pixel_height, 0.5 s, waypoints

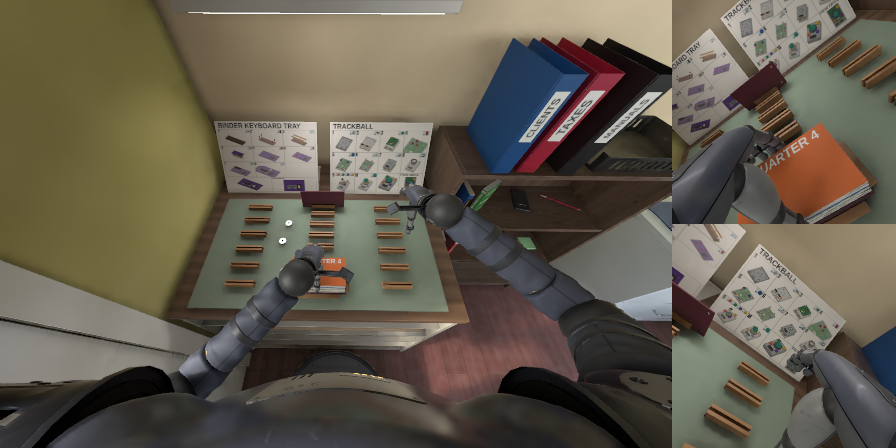R 216 541 435, 0 98 18, 2 -18 98, 96, tips 15 -19 119, 21 113 120, 4 113 121, -12 114 118, -28 110 98. L -52 630 280, 5 100 -1, -2 0 -100, 92, tips 15 8 124, 21 -99 126, 4 -99 125, -13 -98 121, -27 -95 107. Base. Head 0 54. Camera 715, 0 81 58, 100 0 0

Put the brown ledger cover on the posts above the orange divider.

R405210175499500500500t500499500i500500500m500499500r500500500l499501499 L314246136500501500504t500512495i500487495m500486496r500484496l500486492 B500500500
